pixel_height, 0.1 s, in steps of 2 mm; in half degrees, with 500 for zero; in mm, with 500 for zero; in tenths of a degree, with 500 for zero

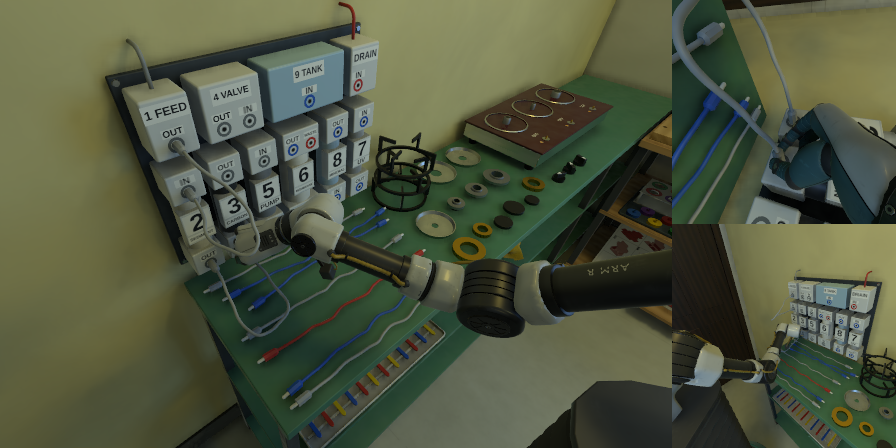R -183 583 554, -42 68 60, -82 0 -57, 2, tips 18 35 124, 16 59 125, 7 45 63, -10 43 56, -22 42 51. Base. Camera 1481, 1 67 74, 100 -1 0

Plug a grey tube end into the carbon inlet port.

R247249450501500500498t501527488i505475488m500500500r500500499l500500499 B500500500
